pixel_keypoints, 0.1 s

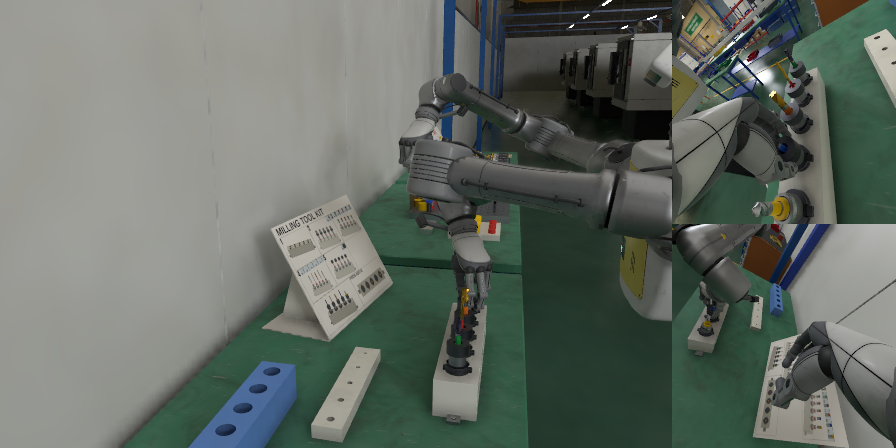R 219 -132 1566, 2 97 25, -65 20 -73, 8, tips 17 34 123, 18 68 124, 7 47 80, -11 43 71. L 288 169 1299, 3 97 26, -22 -25 94, 37, tips 14 -25 134, 26 -78 135, 6 -78 135, -11 -44 66. Base. Camera 627, -2 -97 -25

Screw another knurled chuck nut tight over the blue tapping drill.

R581356500585423502577425498t500500500i499500500m500500500r500500500 L632535500619606498639619500t500500499i500499500m500499500r500500500 B500500500
